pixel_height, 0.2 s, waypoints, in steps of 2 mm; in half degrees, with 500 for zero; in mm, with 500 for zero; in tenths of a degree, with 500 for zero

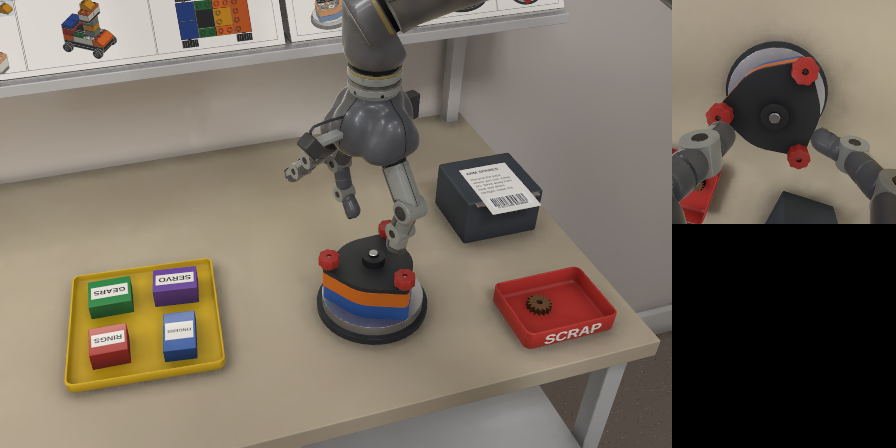R 43 568 747, 0 100 0, -60 0 80, 62, tips 0 -53 176, 30 122 159, 0 33 178, -30 125 157. Base. Camera 1514, 0 61 79, 100 0 0

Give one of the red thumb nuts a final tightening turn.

R356219472500480500486t500512500i500502498m500496500r500500500 B500500500
